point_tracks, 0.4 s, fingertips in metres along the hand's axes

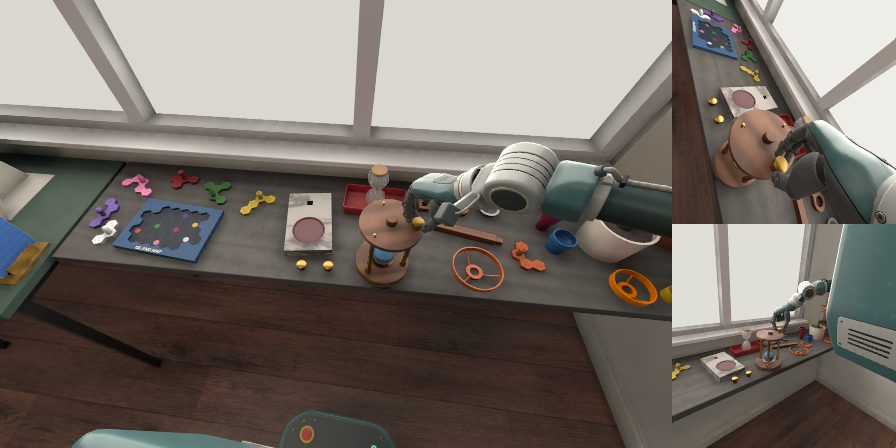R 168 -6 579, -1 60 80, -55 -67 50, 18, tips 15 30 124, 24 63 126, 7 63 125, -10 42 56, -22 41 52. Base. Camera 659, 0 -60 -80
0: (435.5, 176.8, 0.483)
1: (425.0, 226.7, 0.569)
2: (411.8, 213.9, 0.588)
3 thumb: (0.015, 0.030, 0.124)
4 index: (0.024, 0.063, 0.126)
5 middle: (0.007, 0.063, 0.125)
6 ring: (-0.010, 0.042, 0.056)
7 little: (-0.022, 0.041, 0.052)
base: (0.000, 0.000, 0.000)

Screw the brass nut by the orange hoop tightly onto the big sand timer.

0: (435.4, 177.9, 0.485)
1: (418.3, 225.3, 0.574)
2: (418.4, 216.3, 0.588)
3 thumb: (0.016, 0.042, 0.121)
4 index: (0.023, 0.056, 0.124)
5 middle: (0.006, 0.057, 0.123)
6 ring: (-0.011, 0.042, 0.056)
7 little: (-0.022, 0.041, 0.051)
